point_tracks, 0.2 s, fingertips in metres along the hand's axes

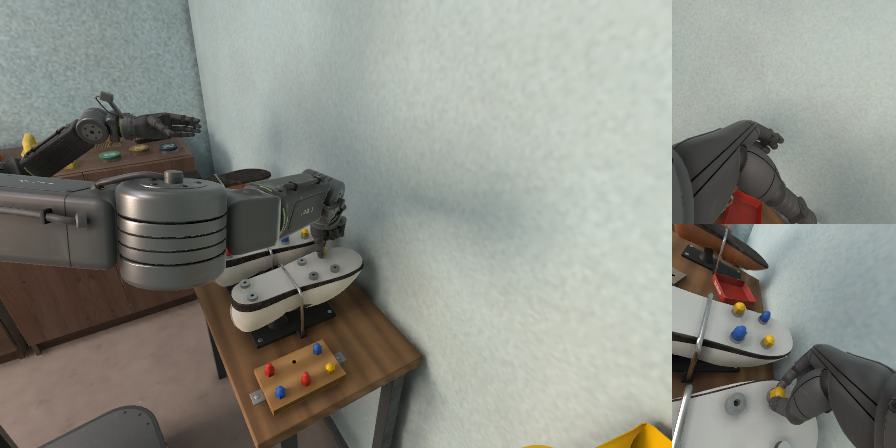R -30 52 780, -3 86 51, 17 -50 85, 4, tips 13 27 104, 13 50 105, 5 37 55, -8 33 50, -18 33 45. L -378 -240 912, 92 29 -24, -36 46 -81, 81, tips 13 10 103, 18 -89 104, 3 -89 105, -11 -90 102, -24 -88 86. Base. Camera 592, 3 -85 -53
0: (321.6, 196.8, 0.719)
1: (319.9, 250.8, 0.770)
2: (322.1, 244.7, 0.790)
3 thumb: (0.013, 0.027, 0.104)
4 index: (0.013, 0.050, 0.105)
5 middle: (0.005, 0.037, 0.055)
6 ring: (-0.008, 0.033, 0.050)
7 little: (-0.018, 0.033, 0.045)
10: (143.6, 115.5, 0.942)
11: (167.5, 131.5, 0.872)
12: (195.8, 121.3, 0.953)
13 thumb: (0.013, 0.010, 0.103)
14 index: (0.018, -0.089, 0.104)
15 middle: (0.003, -0.089, 0.105)
16 ring: (-0.011, -0.090, 0.102)
17 little: (-0.024, -0.088, 0.086)
base: (0.000, 0.000, 0.000)

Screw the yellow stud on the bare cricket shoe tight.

0: (321.5, 197.7, 0.717)
1: (317.3, 250.1, 0.773)
2: (323.3, 245.9, 0.787)
3 thumb: (0.017, 0.054, 0.091)
4 index: (0.019, 0.022, 0.090)
5 middle: (0.005, 0.037, 0.054)
6 ring: (-0.008, 0.033, 0.049)
7 little: (-0.018, 0.033, 0.044)
10: (143.8, 115.5, 0.942)
11: (167.6, 131.6, 0.872)
12: (195.9, 121.3, 0.953)
base: (0.000, 0.000, -0.001)
